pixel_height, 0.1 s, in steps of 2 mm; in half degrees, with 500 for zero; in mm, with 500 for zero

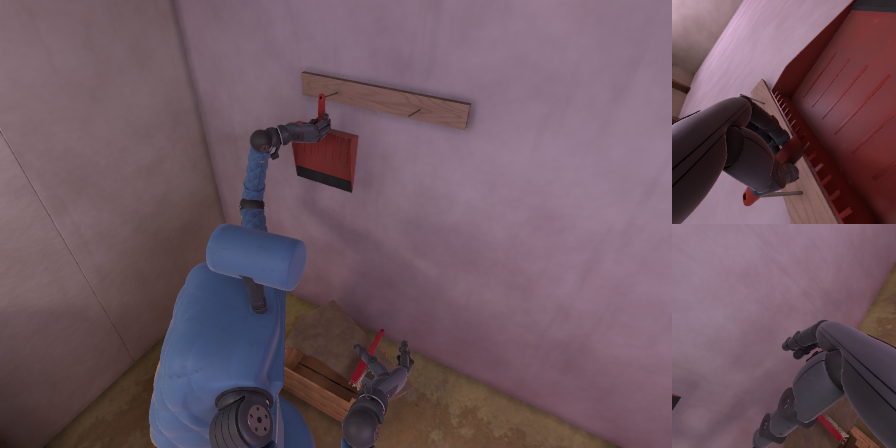R 100 846 564, -21 17 96, 95 27 17, 96, tips 17 -13 122, 29 106 123, 6 107 125, -18 107 121. L -55 588 1269, 50 -15 85, -86 -5 50, 16, tips 17 -30 123, 25 -62 125, 6 -62 124, -14 -61 121. Camera 1780, -1 63 78, 100 1 0

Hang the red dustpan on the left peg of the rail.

R381348467 L322121595501500500485t504462482i498521491m500510496r500507497
